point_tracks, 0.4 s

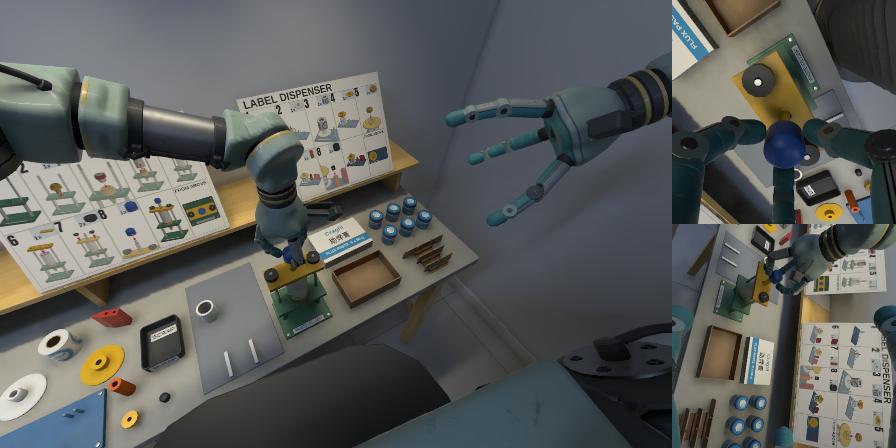R 202 -84 388, -79 32 52, -16 -93 32, 142, tips 0 -82 147, 71 41 147, -71 41 147. L -92 57 544, 0 68 74, 47 65 -60, 33, tips 0 25 145, 21 -12 145, -21 -12 145. Base. Camera 1500, 0 -68 -73
0: (582.5, 121.2, 0.325)
1: (496.2, 216.5, 0.362)
2: (458.7, 118.3, 0.414)
3: (0.000, -0.082, 0.147)
4: (0.071, 0.041, 0.147)
5: (-0.071, 0.041, 0.147)
10: (280.5, 208.9, 0.455)
11: (294.5, 261.2, 0.528)
12: (284.7, 242.4, 0.560)
13: (0.000, 0.025, 0.145)
14: (0.021, -0.012, 0.145)
15: (-0.021, -0.012, 0.145)
base: (0.000, 0.000, 0.000)

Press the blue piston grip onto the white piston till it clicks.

0: (582.3, 121.1, 0.325)
1: (496.1, 216.4, 0.362)
2: (458.6, 118.3, 0.414)
10: (280.2, 208.3, 0.454)
11: (295.4, 262.8, 0.524)
12: (283.6, 240.5, 0.561)
13: (0.000, 0.029, 0.146)
14: (0.026, -0.015, 0.146)
15: (-0.026, -0.015, 0.146)
